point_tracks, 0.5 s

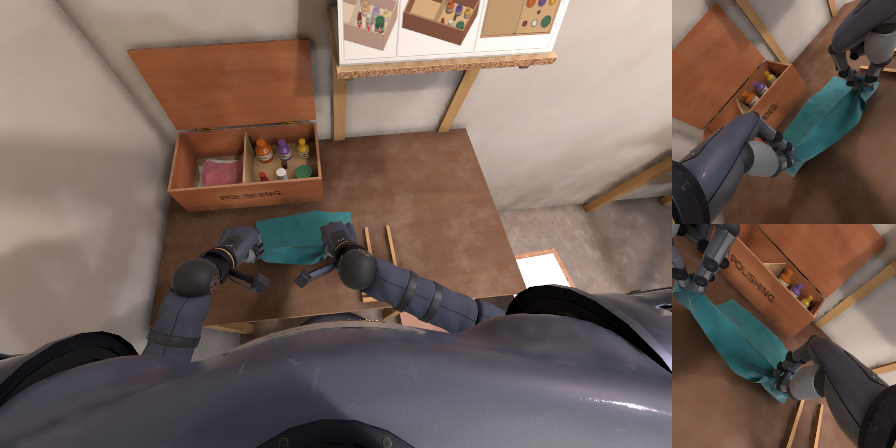R -12 63 716, -3 36 93, -31 -89 33, 0, tips 15 38 126, 24 52 126, 6 53 126, -10 43 56, -22 42 51. L -195 69 683, 2 35 94, -21 92 -34, 0, tips 15 -37 125, 25 -46 124, 6 -50 125, -10 -43 56, -22 -42 51. Base. Head -6 66. Camera 783, 0 -41 -91
0: (330.9, 232.0, 0.604)
1: (331.5, 250.7, 0.712)
2: (329.2, 243.6, 0.719)
3: (0.015, 0.038, 0.126)
4: (0.024, 0.052, 0.126)
5: (0.006, 0.053, 0.126)
6: (-0.010, 0.043, 0.056)
7: (-0.022, 0.042, 0.051)
10: (239.5, 236.2, 0.570)
11: (255.0, 254.9, 0.679)
12: (257.5, 247.2, 0.686)
13: (0.015, -0.037, 0.125)
14: (0.025, -0.046, 0.124)
15: (0.006, -0.050, 0.125)
16: (-0.010, -0.043, 0.056)
17: (-0.022, -0.042, 0.051)
base: (0.000, 0.000, 0.000)
head: (-0.100, 1.149)

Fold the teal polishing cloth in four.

0: (331.1, 218.3, 0.634)
1: (332.2, 239.8, 0.741)
2: (329.6, 233.1, 0.748)
3: (0.017, 0.057, 0.119)
4: (0.022, 0.045, 0.123)
5: (0.005, 0.045, 0.122)
6: (-0.011, 0.043, 0.056)
7: (-0.021, 0.042, 0.051)
10: (244.5, 218.7, 0.607)
11: (258.5, 239.1, 0.716)
12: (260.5, 231.9, 0.723)
13: (0.017, -0.055, 0.120)
14: (0.022, -0.040, 0.122)
15: (0.006, -0.045, 0.123)
16: (-0.011, -0.043, 0.055)
17: (-0.021, -0.041, 0.051)
